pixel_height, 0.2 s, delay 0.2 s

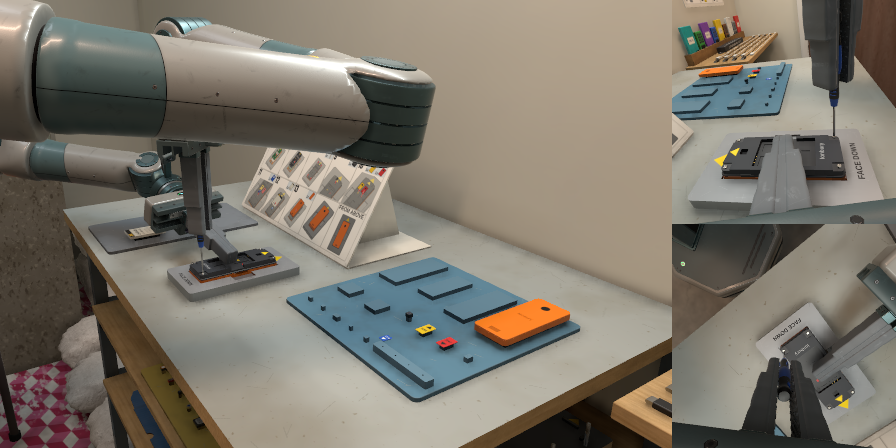R -203 292 837, 0 100 0, 22 0 98, 12. L -174 363 892, 65 33 -68, -73 0 -69, 0. Base. Camera 402, 0 33 94, 100 0 0

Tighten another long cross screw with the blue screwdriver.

R199219116500391500488 L227253039 B500500500
